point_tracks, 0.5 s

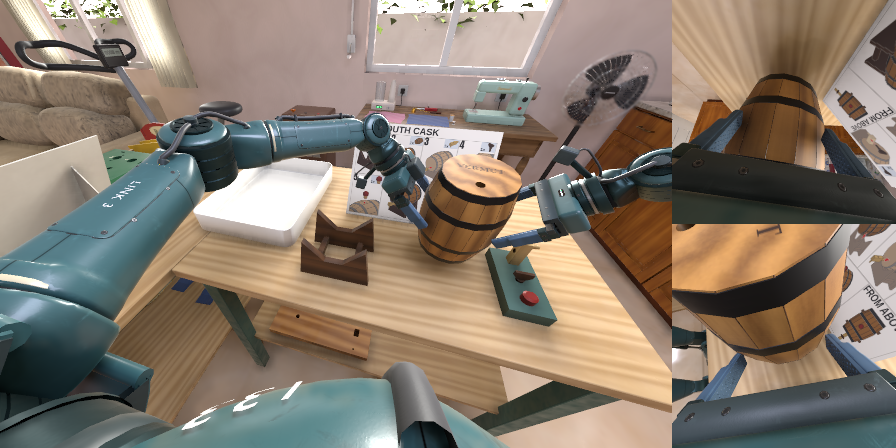R 346 -6 476, -59 31 75, 39 -70 60, 110. L 206 -44 521, 66 66 36, 38 -71 60, 110. Base. Camera 486, 0 -76 -65
0: (576.8, 198.4, 0.387)
1: (499.5, 243.5, 0.437)
2: (496.7, 200.7, 0.515)
10: (394.4, 165.5, 0.478)
11: (427.1, 187.2, 0.560)
12: (419.2, 224.1, 0.482)
base: (0.000, 0.000, 0.000)

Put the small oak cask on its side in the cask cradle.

0: (543.4, 195.2, 0.361)
1: (461.7, 235.4, 0.441)
2: (470.7, 180.5, 0.482)
10: (365.2, 162.5, 0.436)
11: (408.9, 169.6, 0.515)
12: (396.0, 219.8, 0.474)
